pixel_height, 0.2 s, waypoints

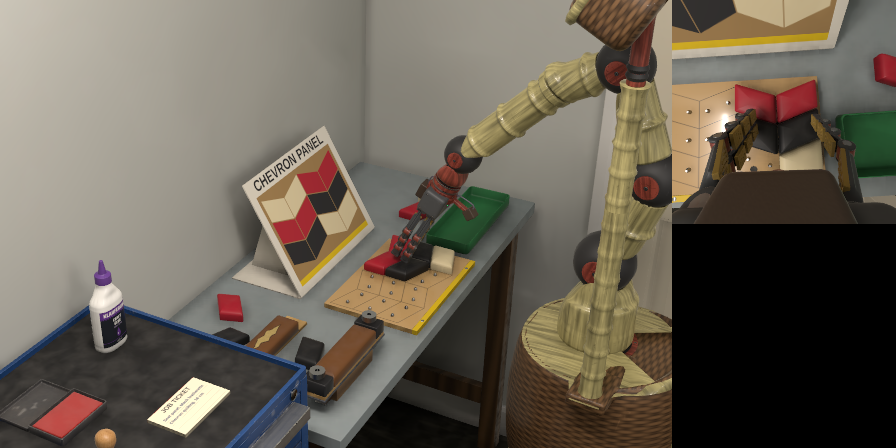R 171 1208 2075, -35 91 21, 50 -1 87, 87. Camera 1268, 0 49 87, 100 0 0

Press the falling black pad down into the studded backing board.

R411250039504498497494
